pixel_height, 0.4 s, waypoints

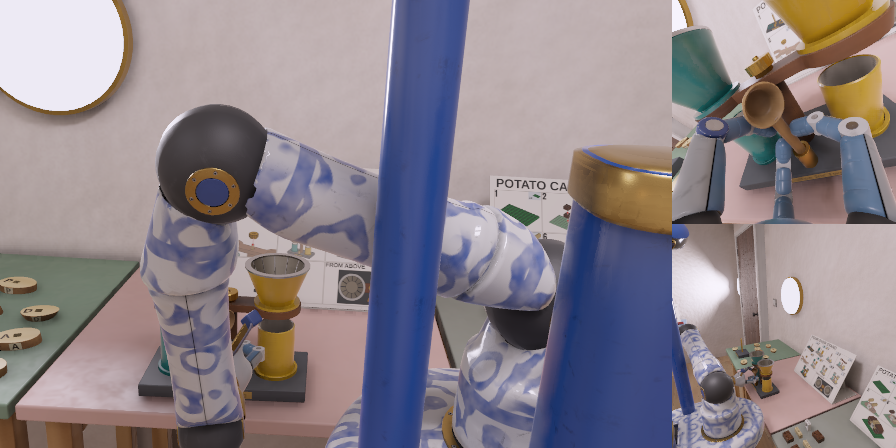R -150 455 810, -14 14 98, 51 86 -5, 16, tips 0 -17 132, 14 8 133, -13 7 132. Base. Camera 537, 2 30 95, 100 -5 0

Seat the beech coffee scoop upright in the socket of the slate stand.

R222343082499549500485t500501499i496498498m502500499 B500500500
